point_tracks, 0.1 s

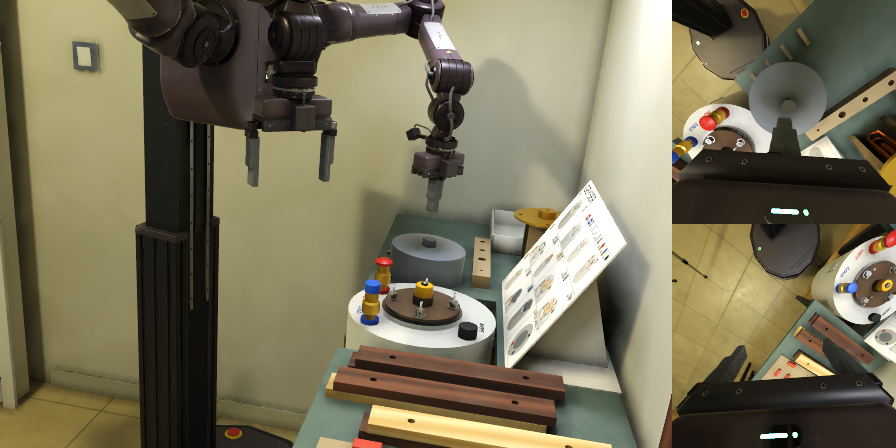R -71 -75 1076, -7 95 31, 88 -9 47, 110. L 215 -40 1553, -9 94 32, 83 -11 55, 0. Base. Camera 1430, 6 -95 -31
0: (292.5, 96.0, 1.039)
1: (249.3, 176.8, 1.045)
2: (325.9, 171.9, 1.106)
10: (439.0, 152.2, 1.515)
11: (434.9, 204.4, 1.558)
12: (428.2, 205.3, 1.548)
base: (0.000, 0.000, 0.000)

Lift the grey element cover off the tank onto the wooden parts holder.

0: (292.8, 96.0, 1.039)
1: (249.6, 176.8, 1.045)
2: (326.2, 171.9, 1.107)
10: (440.0, 165.6, 1.530)
11: (441.6, 216.1, 1.585)
12: (421.5, 218.4, 1.552)
